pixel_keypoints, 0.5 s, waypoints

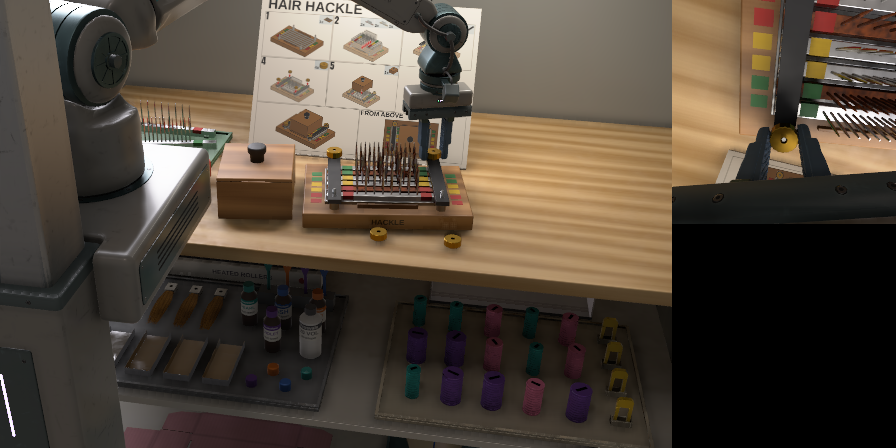R 173 -128 1551, -2 87 50, -98 9 -18, 26. Base. Camera 716, 2 -87 -49

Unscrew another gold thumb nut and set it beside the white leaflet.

R601295500597387503593393497 B500500500
